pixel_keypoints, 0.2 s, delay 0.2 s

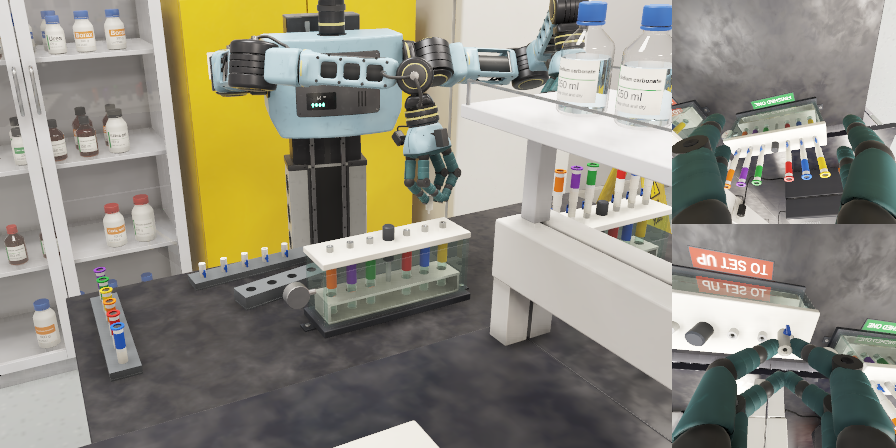R 183 -51 1215, 19 96 19, 82 -27 50, 6, tips 18 -10 130, 19 12 131, -19 5 127, -19 -5 127. L 499 -232 1396, 7 99 13, 98 -9 16, 112, tips 19 66 131, 19 -66 131, -19 -66 131, -19 66 131. Base. Camera 615, -3 -93 -38

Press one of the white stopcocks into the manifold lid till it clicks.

R602364485612463488618458489t500522488i500463473m500473481r500527481 L731249500 B500500500
